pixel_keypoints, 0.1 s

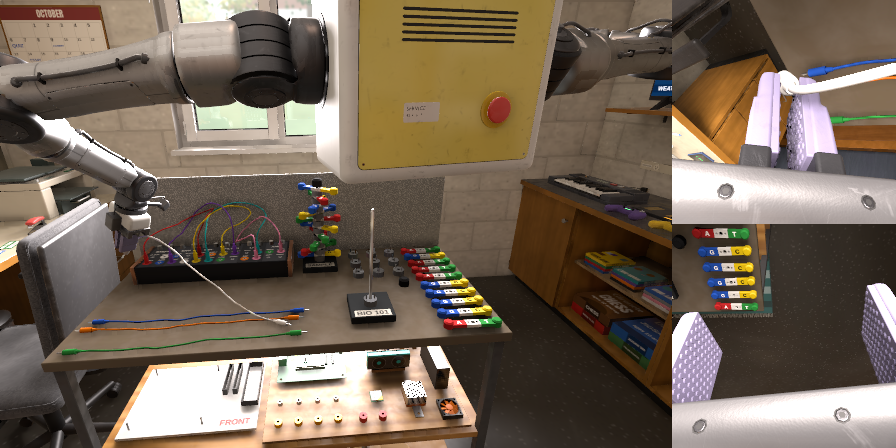R 446 -319 975, 1 93 36, 97 -10 23, 94. L -534 52 880, -35 86 38, 78 49 -39, 9. Camera 528, -1 -93 -36

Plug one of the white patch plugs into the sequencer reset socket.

L296456514299519525293515519
